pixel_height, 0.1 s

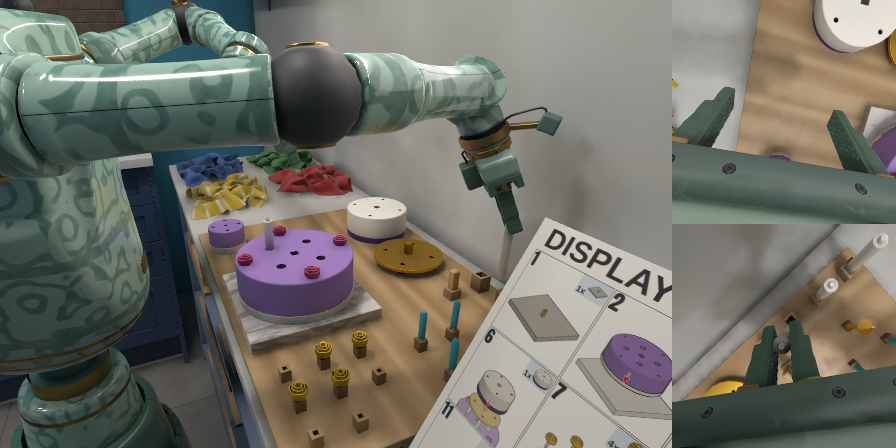R 265 268 608, 40 92 -4, -10 0 -99, 13. L -108 240 925, 31 94 14, 40 0 -92, 91. Base. Camera 431, 0 40 91, 100 1 0

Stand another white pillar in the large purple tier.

R483205187500500500487 L286152192 B500500500
